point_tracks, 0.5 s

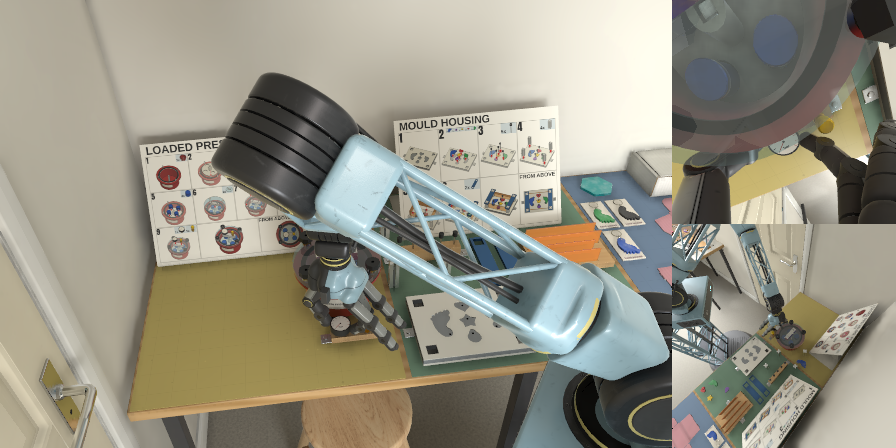R 10 206 1203, 6 77 63, 92 20 -33, 40, tips 0 -34 176, 30 121 160, 0 30 178, -30 124 157. Camera 974, -4 -77 -64
0: (336.3, 280.4, 1.128)
1: (326.4, 317.4, 1.213)
2: (352.9, 324.7, 1.193)
3: (0.000, -0.034, 0.176)
4: (0.030, 0.121, 0.160)
5: (0.000, 0.030, 0.178)
6: (-0.030, 0.124, 0.157)

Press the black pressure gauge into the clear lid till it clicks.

0: (335.9, 275.9, 1.120)
1: (330.0, 314.5, 1.202)
2: (348.6, 319.6, 1.188)
3: (0.000, -0.008, 0.167)
4: (0.030, 0.109, 0.169)
5: (0.000, -0.005, 0.164)
6: (-0.030, 0.108, 0.168)
